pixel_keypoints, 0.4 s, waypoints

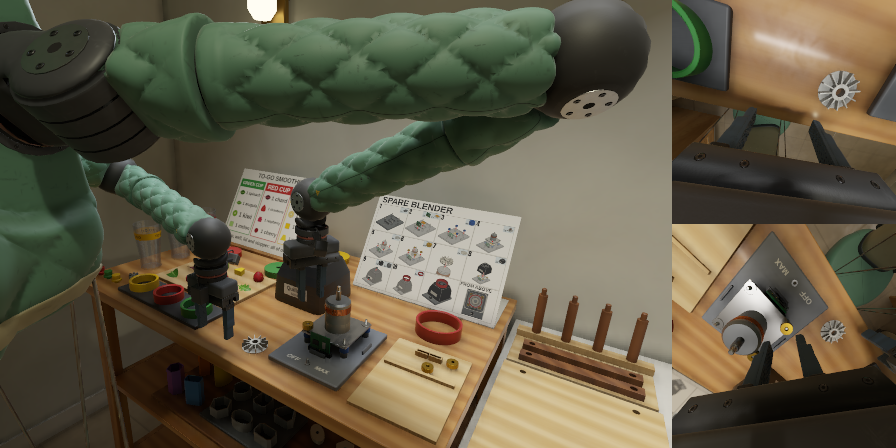R -55 150 847, -3 96 28, -88 10 -46, 33. L -269 230 868, -3 96 28, 84 17 -51, 74. Base. Camera 524, 3 -96 -28

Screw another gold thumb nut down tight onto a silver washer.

R498483467507561475485569461 L376578501 B500500500
